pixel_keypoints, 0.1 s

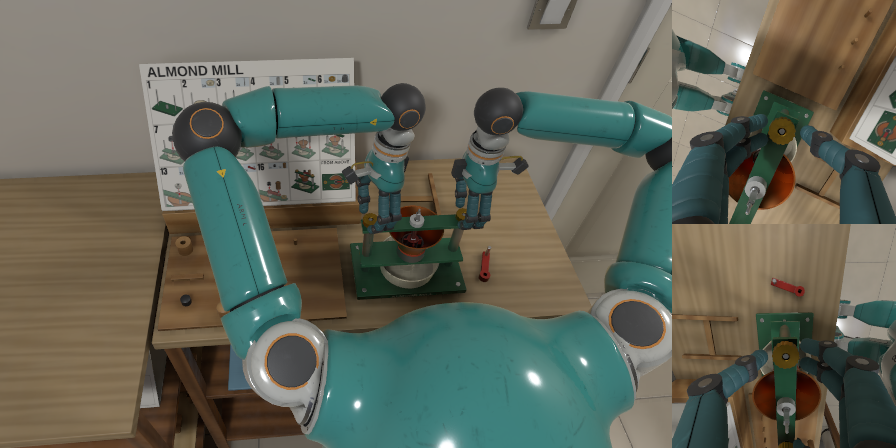R 245 -24 949, -2 64 77, 12 76 -63, 35, tips 0 -27 145, 12 26 146, -12 25 147. L 66 -15 936, -16 71 69, -43 -67 60, 36, tips 0 27 146, 12 -26 147, -12 -25 146. Base. Camera 890, 2 -64 -77

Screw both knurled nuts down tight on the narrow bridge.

R642412499616466498638495501t500499500i500500500m500499500 L543408503521477494546496506t500500500i500500500m500499500 B500500500
